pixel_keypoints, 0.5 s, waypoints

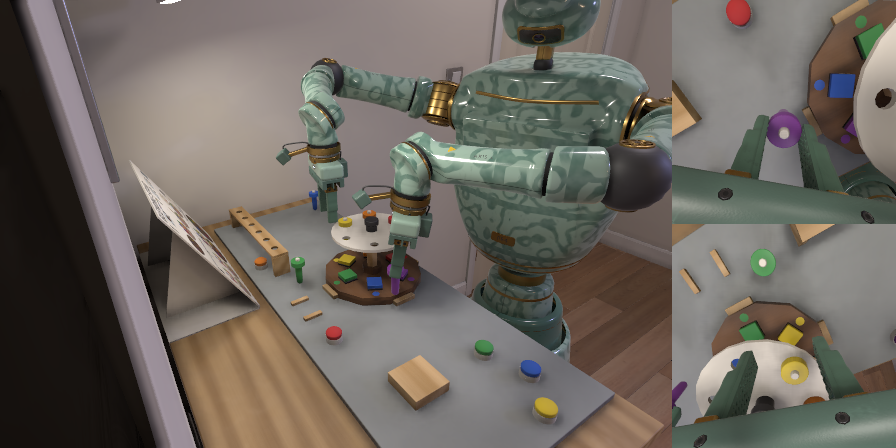R -17 -28 895, 6 89 45, -30 -41 86, 54. L 114 79 763, -9 88 47, 20 -44 88, 30. Base. Camera 550, -5 -89 -45

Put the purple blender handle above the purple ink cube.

R455451503464537503457514502 L572389507562472501561485513 B500500500
